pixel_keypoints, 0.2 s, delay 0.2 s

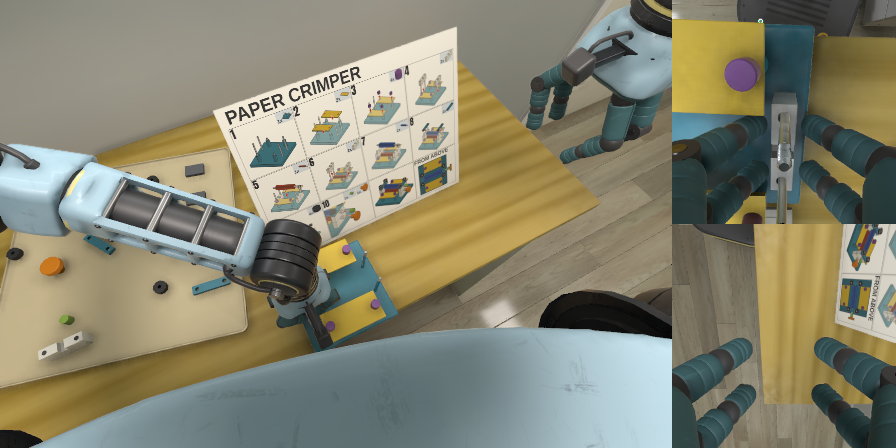R 274 -112 389, 0 45 89, -45 -80 40, 40, tips 19 -28 131, 19 28 131, -19 28 131, -19 -28 132. L -51 135 554, 1 44 90, -89 41 -19, 21, tips 18 19 131, 19 -19 131, -19 -19 131, -19 19 131. Base. Head -13 63. Camera 602, 0 -45 -89

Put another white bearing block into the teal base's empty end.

R812213500744383502710337498i500500500m500500500r500500500 L432551341435607367460578380t500503500i500497500m500497500r500503500 B500500500
